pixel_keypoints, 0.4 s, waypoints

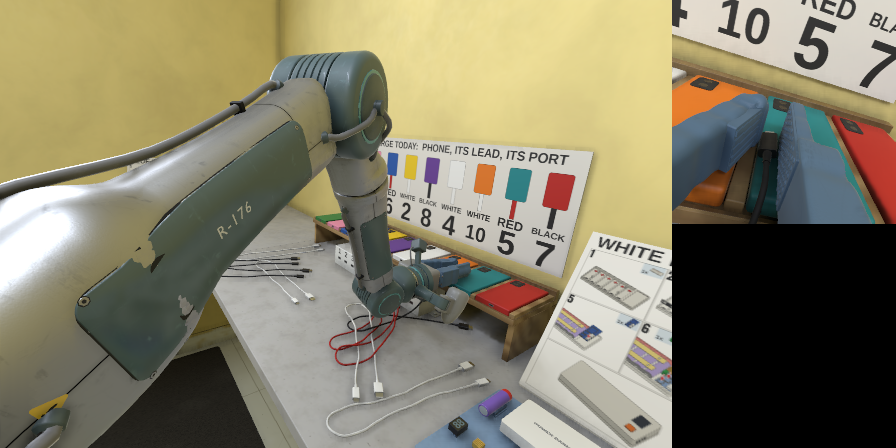R 289 103 752, 85 -9 52, 53 25 -81, 14. Base. Camera 426, 4 -96 -28

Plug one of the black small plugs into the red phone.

R584582493 B500500500
